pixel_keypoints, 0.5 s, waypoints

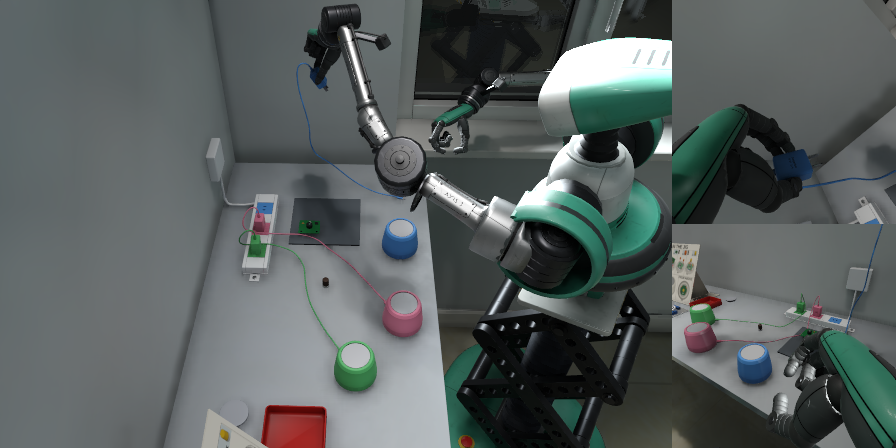R 282 -170 1497, -2 100 6, -96 0 -28, 10, tips 18 29 106, 18 65 108, 6 43 74, -10 40 66, -22 39 59. L -38 -347 1388, -34 65 68, -5 71 -71, 25, tips 15 -25 124, 23 -65 126, 6 -65 125, -10 -43 56, -22 -42 51. Base. Camera 1962, -1 -71 -71

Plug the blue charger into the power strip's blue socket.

R613325500616398499607397501t500500500i500500500m500500500r500500500l500500499 L501208500482281504483271497t502475492i499513495m499511495r500500500l501501500 B500500500
